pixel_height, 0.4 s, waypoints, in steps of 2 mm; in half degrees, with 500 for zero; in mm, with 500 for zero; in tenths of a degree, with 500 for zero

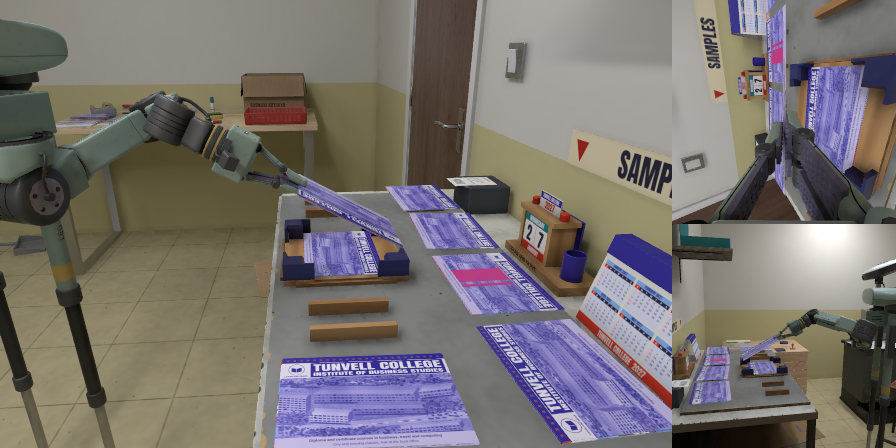R -72 234 814, 88 48 7, -48 88 -4, 2. Base. Camera 1275, 0 36 93, 100 0 0

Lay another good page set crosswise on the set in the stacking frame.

R296179520500499500499 B500500500
